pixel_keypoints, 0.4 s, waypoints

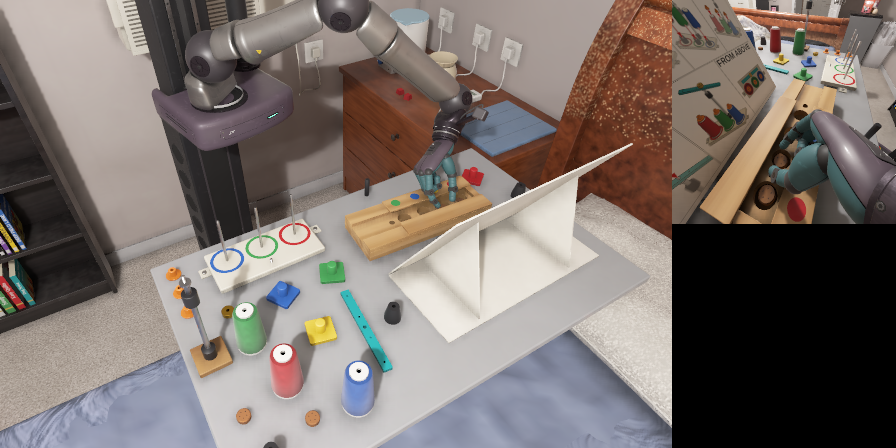R 250 -56 1097, 29 93 23, -85 36 -38, 17, tips 16 24 124, 15 67 125, 6 44 68, -9 41 60, -21 40 55. Base. Camera 754, -1 -73 -68

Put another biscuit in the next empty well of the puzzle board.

R583388455603462459588472456t498496500i499506500m500499503r500500502l500499502 B500500500
